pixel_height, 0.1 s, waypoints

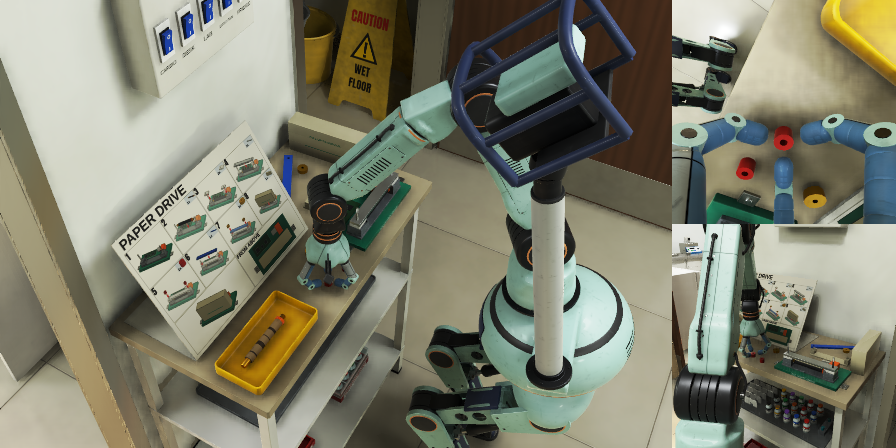R -23 1262 1033, 0 100 0, -88 0 47, 33, tips 0 -24 132, 21 12 132, -21 12 132. Base. Camera 1272, 0 72 69, 100 0 0

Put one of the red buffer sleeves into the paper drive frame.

R327282003500500499486t500503498i494496497m506496497 B500500500
